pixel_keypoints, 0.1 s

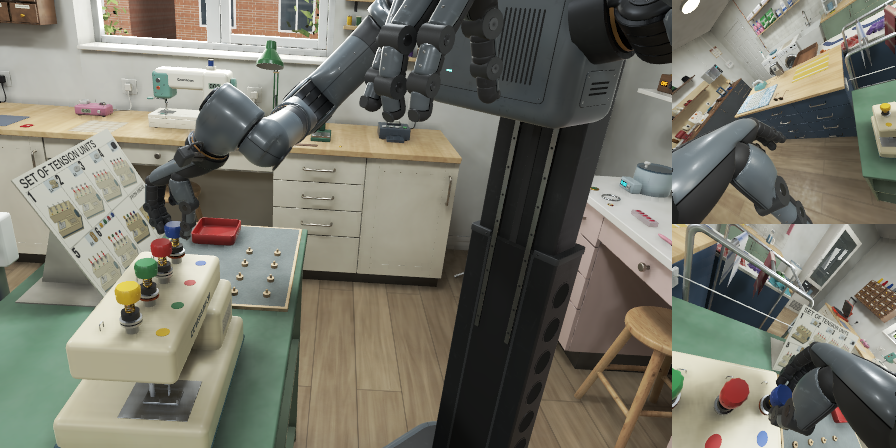R -263 4 826, -7 92 39, -88 -24 41, 26, tips 16 23 124, 25 66 124, 6 65 125, -13 40 67. L 80 -101 385, -6 92 40, 78 -20 59, 96, tips 17 13 122, 29 -106 123, 6 -107 125, -18 -107 121. Camera 597, 6 -92 -40

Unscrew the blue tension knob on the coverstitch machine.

R334395501348506502328498499t500500500i500496501m500500499r500500500 L628090501
